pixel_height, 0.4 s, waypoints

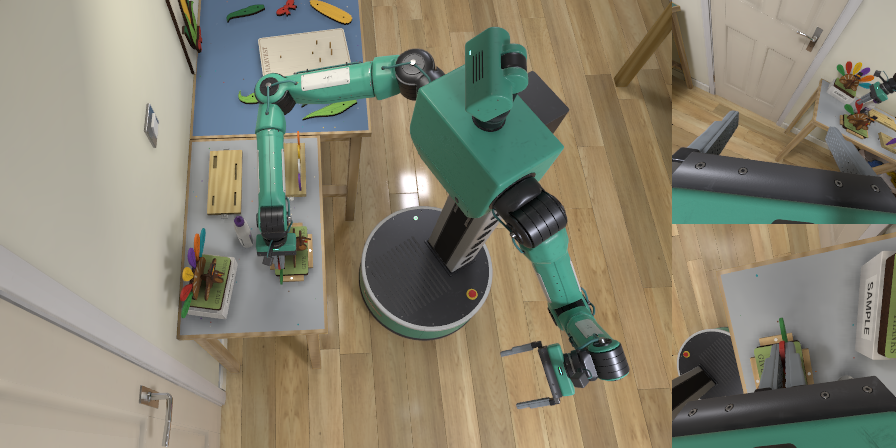R -152 1572 539, 2 96 -27, -100 1 -4, 5. L 429 1331 175, -88 45 -14, -25 -20 95, 110. Base. Camera 1734, 1 92 39, 100 -1 0

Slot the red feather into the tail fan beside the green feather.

R279262154499499500495 L513378402500500500500 B500500499
